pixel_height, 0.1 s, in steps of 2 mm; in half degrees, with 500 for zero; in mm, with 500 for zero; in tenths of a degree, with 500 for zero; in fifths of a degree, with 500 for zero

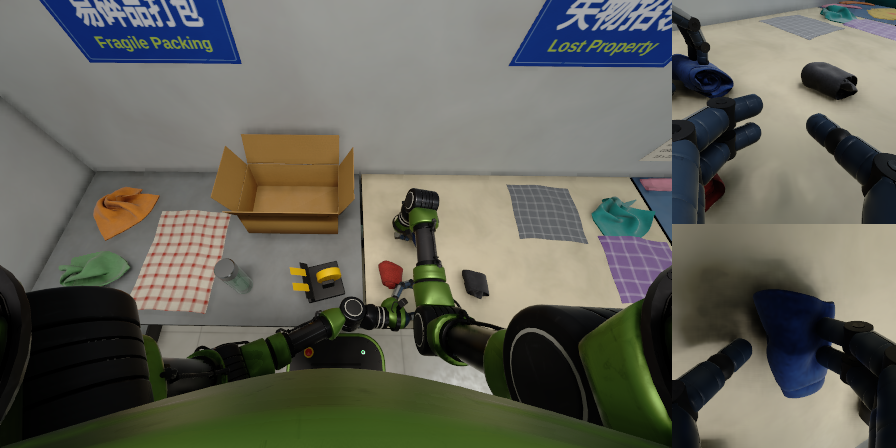R 285 870 410, 47 88 3, 88 -47 5, 46, tips 0 -32 145, 12 31 147, -12 31 147. L 256 822 196, 78 24 58, 59 0 -80, 32, tips 0 25 146, 12 -24 147, -12 -24 147. Base. Head 0 62. Camera 1712, 0 88 47, 100 0 0

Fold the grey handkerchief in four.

R413235421499500522499t500500500i500500500m500500500 L418292445500500500501t500501500i500500500m500500500 B500500500 E501500
